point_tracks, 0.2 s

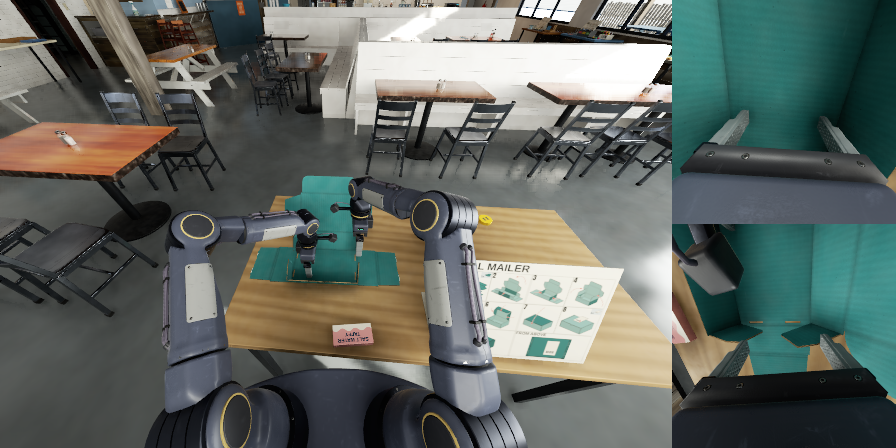R 80 68 827, 0 80 60, 2 -60 80, 103. L -97 150 871, 0 70 72, -4 72 -69, 100. Base. Head 0 46. Camera 745, 0 -70 -72
0: (359.0, 214.6, 0.755)
1: (357.7, 253.1, 0.778)
2: (355.9, 230.9, 0.876)
10: (307.5, 242.0, 0.785)
11: (308.2, 275.1, 0.829)
12: (311.9, 249.2, 0.913)
base: (0.000, 0.000, 0.000)
head: (0.002, 0.801)

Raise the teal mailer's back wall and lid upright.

0: (359.1, 221.1, 0.750)
1: (357.9, 260.0, 0.769)
2: (356.0, 237.5, 0.869)
10: (307.6, 243.9, 0.792)
11: (308.4, 276.6, 0.837)
12: (311.8, 250.8, 0.920)
head: (0.003, 0.801)
